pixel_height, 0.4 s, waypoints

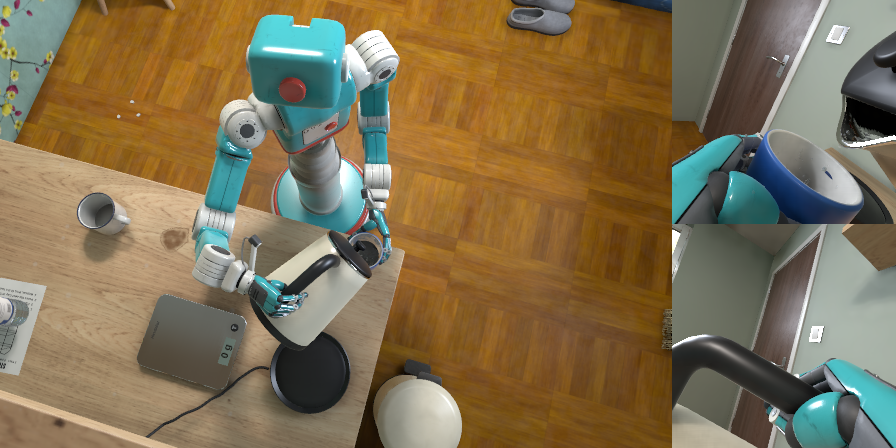R -81 875 91, 86 52 0, 35 -58 -73, 0, tips 10 30 80, 14 32 82, 2 29 79, -7 27 77, -18 30 71. L 35 1067 211, -62 17 -76, -78 0 63, 63, tips 10 8 81, 13 -74 79, 2 -73 81, -9 -73 80, -19 -70 66. Camera 1187, -3 97 24, 100 3 0

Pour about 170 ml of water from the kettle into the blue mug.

R301295314500500501500t509527481i498484491m501497498r500500500l501499500 L364248121500500500494t500467499i501518504m501516502r500516503l500500500
